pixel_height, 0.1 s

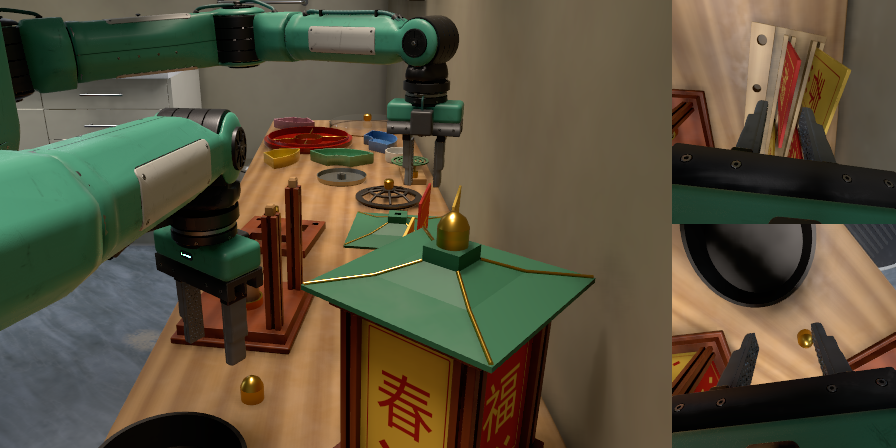R -130 342 550, 0 100 1, -78 -1 63, 56. L 137 277 921, 1 100 0, 96 -1 -28, 34. Base. Camera 472, 0 36 93, 100 0 0

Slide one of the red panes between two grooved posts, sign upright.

R214338130 L422177195500500500500 B500500500
